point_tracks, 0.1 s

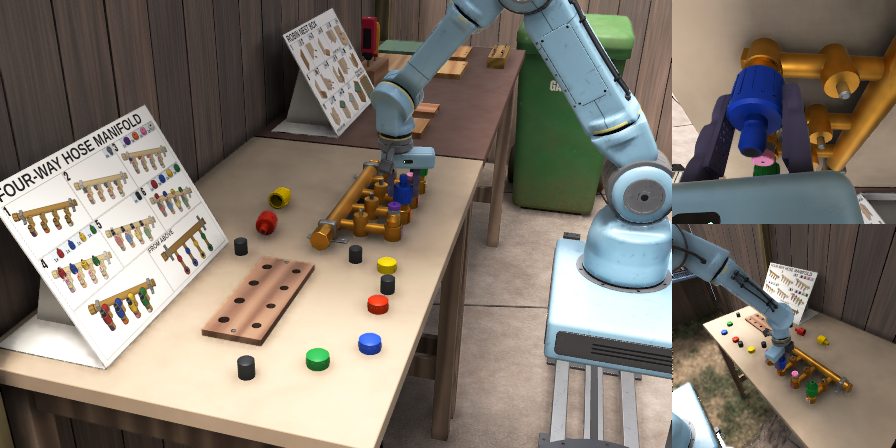R 117 -69 1501, 1 90 44, -100 -1 4, 36. Camera 662, 0 -90 -44
0: (394.7, 132.3, 1.448)
1: (406.9, 189.0, 1.500)
2: (378.9, 188.7, 1.502)

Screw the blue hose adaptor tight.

0: (396.7, 131.3, 1.457)
1: (405.3, 190.1, 1.498)
2: (384.0, 185.1, 1.521)
